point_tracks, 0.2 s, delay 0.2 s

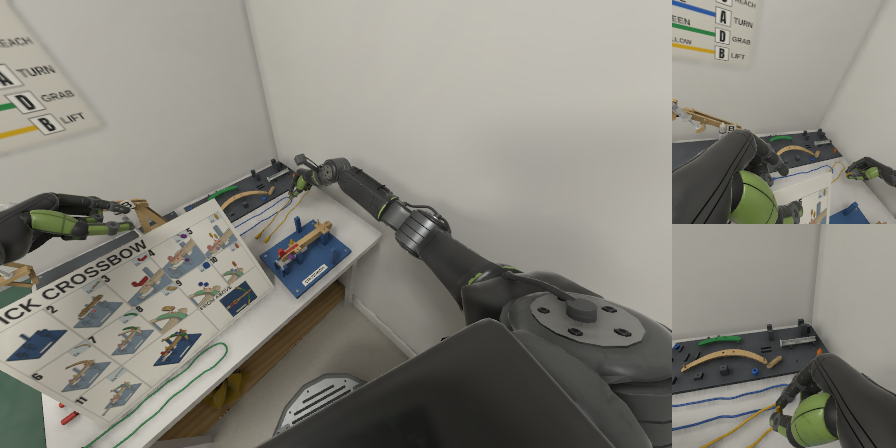R -154 -104 781, -59 65 48, -29 -73 62, 0, tips 15 38 125, 16 57 125, 6 45 65, -10 42 58, -22 41 52. L -374 -11 390, 62 4 79, 62 59 -52, 19, tips 15 -23 124, 15 -70 126, 6 -44 75, -10 -40 66, -21 -39 60. Base. Head -24 49. Camera 625, 0 -66 -75
0: (309.2, 166.7, 0.723)
1: (291.3, 195.0, 0.775)
2: (290.3, 191.3, 0.787)
3: (0.015, 0.038, 0.125)
4: (0.016, 0.057, 0.125)
5: (0.006, 0.045, 0.065)
6: (-0.010, 0.042, 0.058)
7: (-0.022, 0.041, 0.052)
10: (-4.0, 210.9, 0.296)
11: (121.9, 223.0, 0.380)
12: (119.0, 210.2, 0.400)
13: (0.015, -0.023, 0.124)
14: (0.015, -0.070, 0.126)
15: (0.006, -0.044, 0.075)
16: (-0.010, -0.040, 0.066)
17: (-0.021, -0.039, 0.060)
base: (0.000, 0.000, 0.000)
head: (-0.421, 0.850)

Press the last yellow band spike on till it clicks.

0: (308.8, 165.4, 0.722)
1: (290.9, 193.7, 0.774)
2: (290.0, 190.0, 0.787)
3: (0.016, 0.045, 0.122)
4: (0.017, 0.050, 0.123)
6: (-0.011, 0.042, 0.058)
7: (-0.021, 0.041, 0.052)
10: (14.6, 209.9, 0.303)
11: (133.9, 223.5, 0.386)
12: (131.3, 210.5, 0.406)
13: (0.016, -0.023, 0.124)
14: (0.015, -0.071, 0.126)
17: (-0.022, -0.039, 0.059)
